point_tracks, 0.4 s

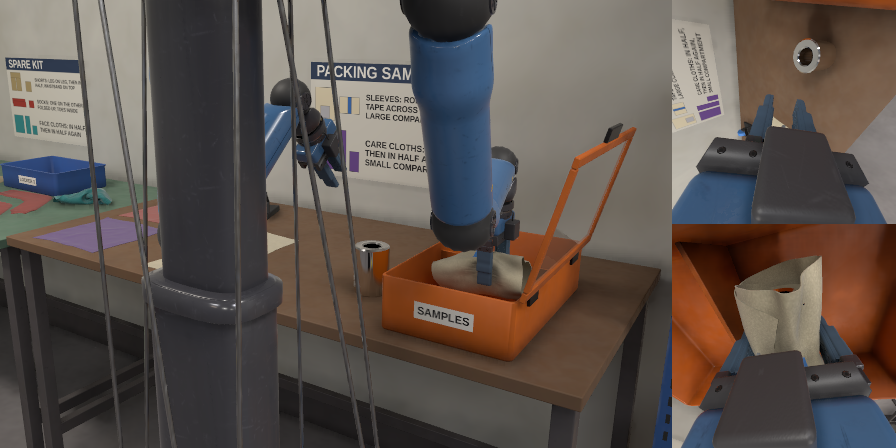R 323 97 1393, 3 95 31, -55 27 -79, 82. L -2 -104 1410, 36 57 74, -41 81 -42, 30. Base. Camera 560, 0 -96 -27
0: (494.5, 214.7, 1.356)
1: (500.8, 262.5, 1.433)
2: (482.5, 278.7, 1.353)
10: (311.5, 134.9, 1.321)
11: (328.9, 182.5, 1.400)
12: (338.8, 163.9, 1.421)
base: (0.000, 0.000, 0.000)

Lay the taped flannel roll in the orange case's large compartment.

0: (493.0, 235.0, 1.366)
1: (498.4, 282.1, 1.440)
2: (481.9, 297.7, 1.367)
10: (311.0, 134.9, 1.321)
11: (328.4, 182.5, 1.399)
12: (338.4, 163.7, 1.420)
